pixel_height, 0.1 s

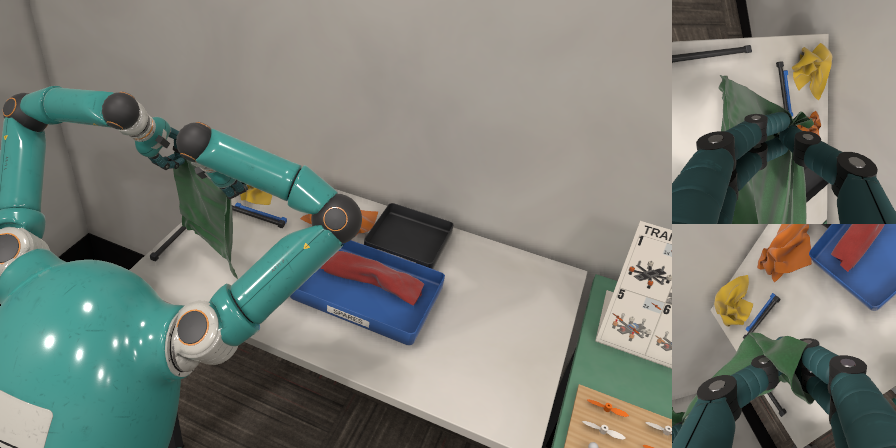R -178 848 1154, 22 80 55, 38 45 -81, 0, tips 0 -2 145, 12 0 146, -12 4 148. L -330 851 1257, 29 80 53, 48 -59 64, 0, tips 0 5 145, 12 -3 146, -12 -3 146. Base. Camera 1163, 3 64 77, 100 -5 0

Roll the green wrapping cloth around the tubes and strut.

R237182318501497499501t500526483i500480489m500478487 L171157315498493493501t500475485i500520489m500519489 B500500500
